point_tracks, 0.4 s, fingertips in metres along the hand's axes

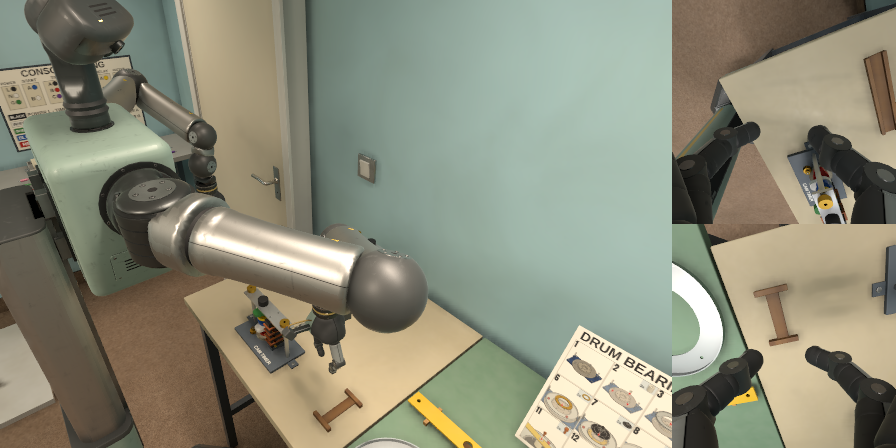R -20 300 938, -1 85 53, -50 -46 73, 34, tips 0 -27 145, 23 102 129, 0 25 147, -23 102 129. L -377 28 1313, 0 85 53, 97 -13 20, 39, tips 0 29 145, 23 -101 131, 0 -27 146, -23 -103 129. Base. Camera 939, 0 -85 -53
0: (325.7, 318.2, 0.875)
1: (331.9, 366.1, 0.919)
2: (320.1, 349.3, 0.958)
3 thumb: (0.000, -0.027, 0.145)
4 index: (0.023, 0.102, 0.129)
5 middle: (0.000, 0.025, 0.147)
6 ring: (-0.023, 0.102, 0.129)
10: (208.1, 198.3, 1.250)
11: (223.8, 230.8, 1.319)
12: (204.5, 233.3, 1.307)
13 thumb: (0.000, 0.029, 0.145)
14 index: (0.023, -0.101, 0.131)
15 middle: (0.000, -0.027, 0.146)
16 ring: (-0.023, -0.103, 0.129)
base: (0.000, 0.000, 0.000)

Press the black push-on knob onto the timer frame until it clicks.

0: (325.9, 318.2, 0.875)
1: (332.1, 366.1, 0.918)
2: (320.3, 349.2, 0.958)
4 index: (0.023, 0.102, 0.130)
5 middle: (0.000, 0.025, 0.146)
10: (204.3, 195.0, 1.268)
11: (219.9, 227.2, 1.338)
12: (200.8, 229.5, 1.326)
14 index: (0.023, -0.103, 0.129)
